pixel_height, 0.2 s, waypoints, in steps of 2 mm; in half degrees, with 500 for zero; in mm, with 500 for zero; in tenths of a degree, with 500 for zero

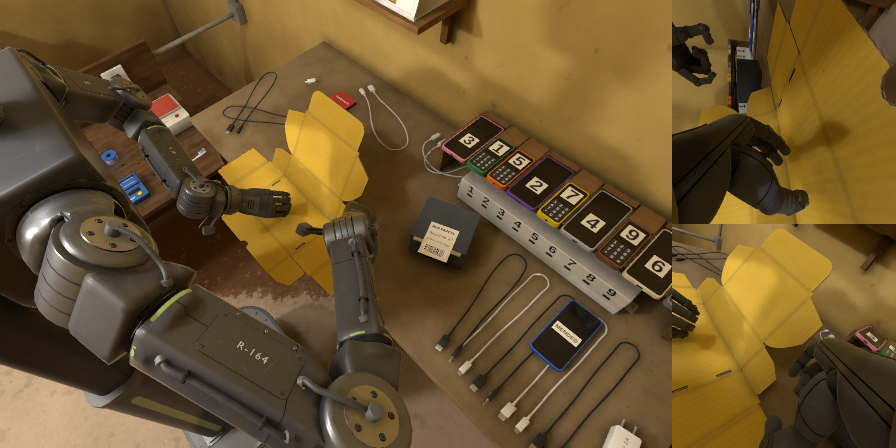R -43 709 435, -21 97 11, 35 -3 94, 30, tips 13 10 91, 13 69 92, 6 36 63, -8 34 56, -18 33 50. L -216 791 567, 27 74 61, -93 4 36, 39, tips 13 -14 105, 18 -67 105, 3 -63 105, -10 -63 102, -23 -69 92. Base. Camera 1668, -7 84 54, 100 9 0

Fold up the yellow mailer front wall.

R320242471523508502501t500500500i500500500m500500500r500500500l500500500 L274204440482485508495t500498500i500505500m500502500r500502500l500505500 B500500500
